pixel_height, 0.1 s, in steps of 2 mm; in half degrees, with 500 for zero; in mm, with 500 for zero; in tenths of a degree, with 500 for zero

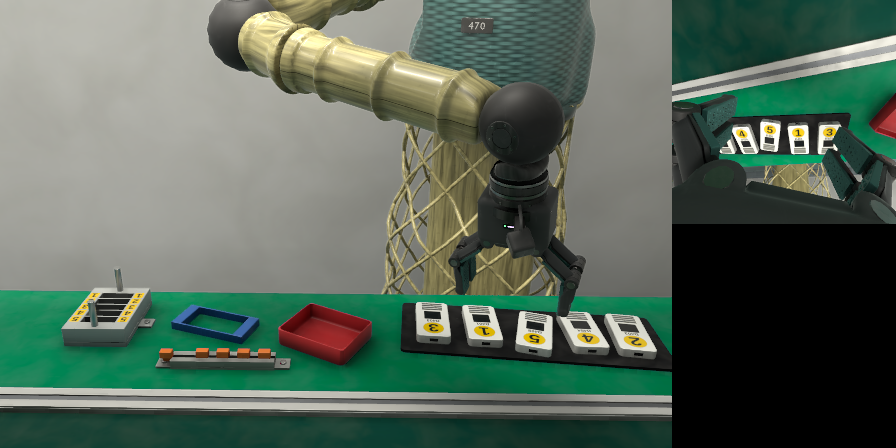R 227 365 674, 13 98 17, -87 3 49, 112. Base. Camera 1257, 0 37 93, 100 0 0

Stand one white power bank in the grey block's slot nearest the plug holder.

R523286447509495498500 B500500500
